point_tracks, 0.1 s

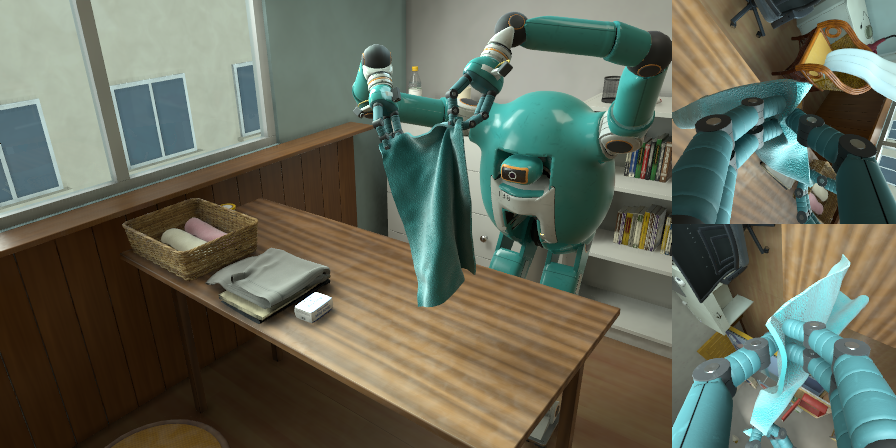R 124 -186 1271, 10 94 -32, 58 21 79, 0, tips 0 -10 147, 12 7 148, -12 6 147. L 253 -213 1130, -52 85 -10, -81 -52 -25, 0, tips 0 9 145, 12 -7 147, -12 -7 147. Base. Camera 1557, -6 -91 -40
0: (381.5, 98.6, 1.309)
1: (386.1, 141.8, 1.263)
2: (390.3, 144.6, 1.279)
3: (0.000, -0.010, 0.147)
4: (0.012, 0.007, 0.148)
5: (-0.012, 0.006, 0.147)
10: (484.9, 73.1, 1.142)
11: (453.0, 117.9, 1.127)
12: (460.3, 123.4, 1.132)
13: (0.000, 0.009, 0.145)
14: (0.012, -0.007, 0.147)
15: (-0.012, -0.007, 0.147)
base: (0.000, 0.000, 0.000)

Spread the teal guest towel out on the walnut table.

0: (383.1, 96.8, 1.305)
1: (382.0, 139.8, 1.257)
2: (386.2, 143.2, 1.272)
3: (0.000, 0.007, 0.139)
4: (0.012, -0.007, 0.141)
5: (-0.012, -0.006, 0.142)
10: (484.0, 79.3, 1.140)
11: (451.9, 122.8, 1.120)
12: (458.7, 128.7, 1.127)
13: (0.000, -0.004, 0.140)
14: (0.012, 0.003, 0.143)
15: (-0.012, 0.003, 0.142)
